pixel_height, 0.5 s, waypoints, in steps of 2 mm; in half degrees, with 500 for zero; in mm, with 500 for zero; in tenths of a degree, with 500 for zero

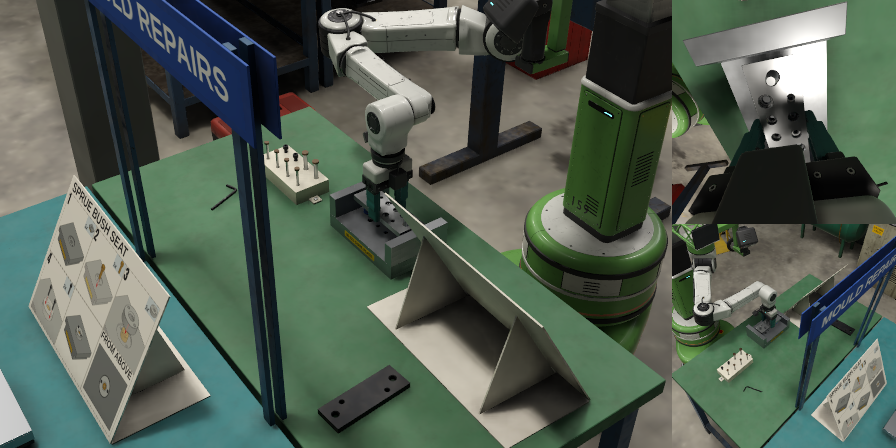R 79 1160 1546, 0 100 0, -83 0 -56, 58. Base. Camera 2103, -2 61 79, 100 3 0

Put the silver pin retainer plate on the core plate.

R386209470500500500510 B500500500
